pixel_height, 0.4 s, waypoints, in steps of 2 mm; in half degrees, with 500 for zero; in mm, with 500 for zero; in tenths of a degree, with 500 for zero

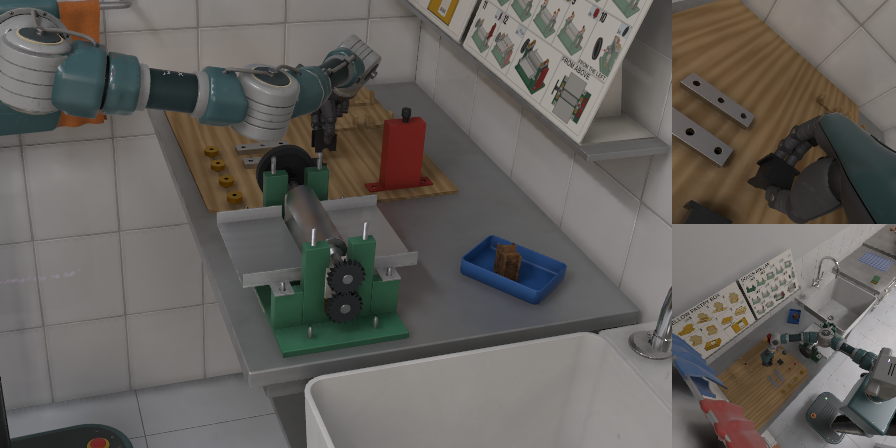R 22 820 1737, 0 100 0, -33 0 94, 24, tips 15 27 124, 24 67 125, 6 67 125, -10 41 58, -21 40 53. Base. Camera 1739, 3 51 86, 100 -6 0

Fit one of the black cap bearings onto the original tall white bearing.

R324129467500500500485t501515495i499492498m499491497r499501498l500501499 B500500500
